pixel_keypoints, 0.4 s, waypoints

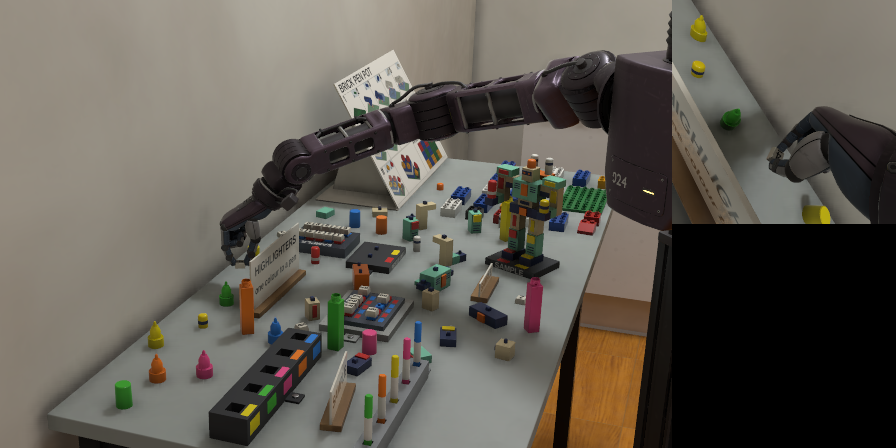R -169 63 1812, -1 94 35, -100 0 -3, 4, tips 13 27 104, 13 50 105, 5 37 56, -8 34 51, -17 33 46. Base. Camera 1519, 1 -94 -35

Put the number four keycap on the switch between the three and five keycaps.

R424396474430493477421496472t502516494i503486495m500500498r500500498l500500499 B500500500
